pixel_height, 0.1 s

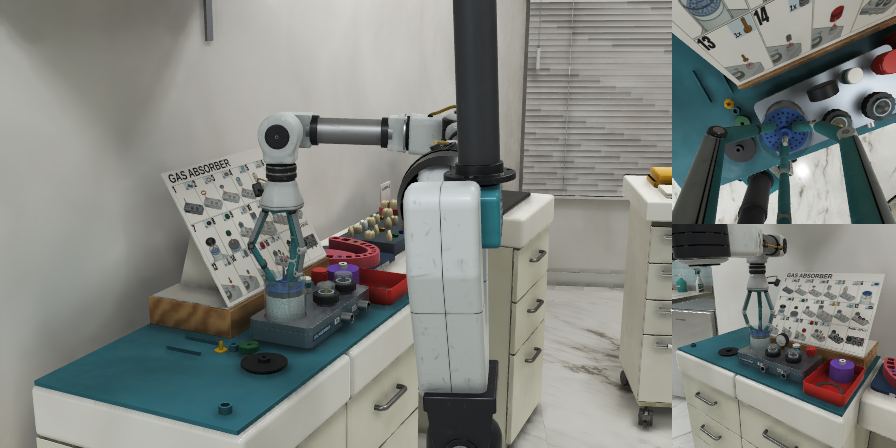R -108 533 1687, 0 100 0, 98 0 18, 28, tips 0 -20 199, 18 11 199, -18 11 200. Base. Camera 665, 0 24 97, 100 1 0

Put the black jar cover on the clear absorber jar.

R283271148500500500499t500500500i500500500m500500500 B500500500
